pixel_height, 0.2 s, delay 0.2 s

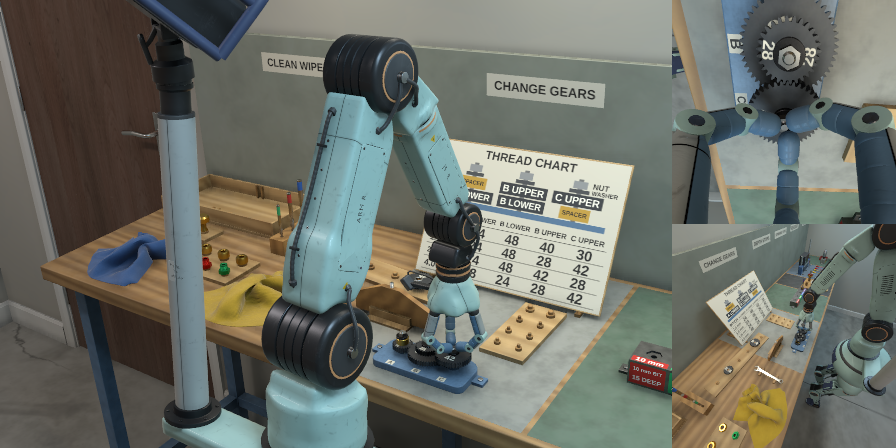R 156 809 1241, 0 100 0, 89 0 45, 8, tips 0 -12 133, 13 3 133, -7 9 133. Base. Camera 863, -3 40 91, 100 7 0

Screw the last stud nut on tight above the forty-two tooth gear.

R452349054500519500505t501519483i469494473m519477473 B500500500
